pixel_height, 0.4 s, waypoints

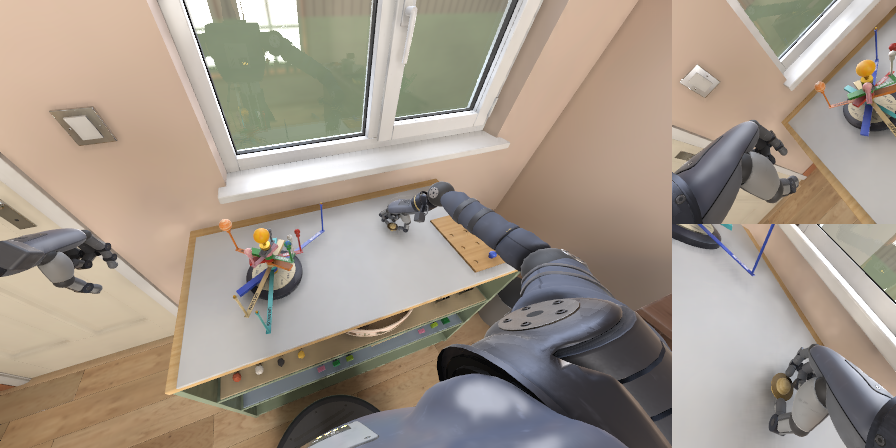R 209 602 568, -2 100 1, -82 -2 58, 21, tips 16 21 107, 17 71 108, 7 44 74, -10 40 66, -21 39 59. L -423 354 216, 0 100 2, 11 2 -99, 20, tips 15 -22 125, 15 -72 126, 6 -43 74, -10 -40 66, -21 -39 60. Base. Head -26 46. Camera 624, 0 72 70, 100 0 0

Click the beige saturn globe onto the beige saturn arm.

R392224036500500500484t501503499i501496499m500500497r500500496l500500497 L101273270500500500501t500501500i500500500m500500500r500500500l500500500 E499500
